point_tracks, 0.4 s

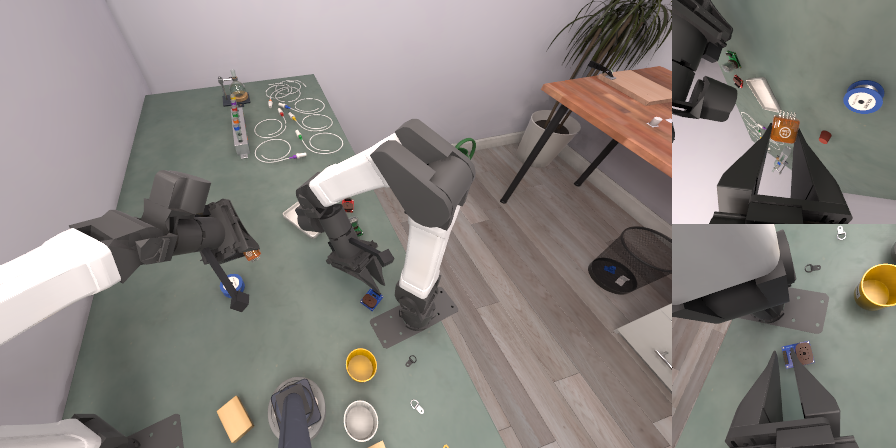R 94 134 644, 41 80 43, -67 59 -46, 18. L -177 54 595, 26 -3 96, -87 43 25, 30. Camera 640, 0 -63 -78
0: (357.0, 241.3, 0.592)
1: (382.6, 277.7, 0.652)
2: (372.3, 289.4, 0.635)
10: (208.1, 257.5, 0.479)
11: (238.6, 254.2, 0.601)
12: (258.1, 244.2, 0.589)

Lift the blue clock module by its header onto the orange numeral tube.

0: (356.9, 242.5, 0.594)
1: (382.0, 278.1, 0.656)
2: (371.8, 289.9, 0.639)
10: (207.1, 257.3, 0.481)
11: (239.1, 251.0, 0.602)
12: (254.8, 243.6, 0.591)
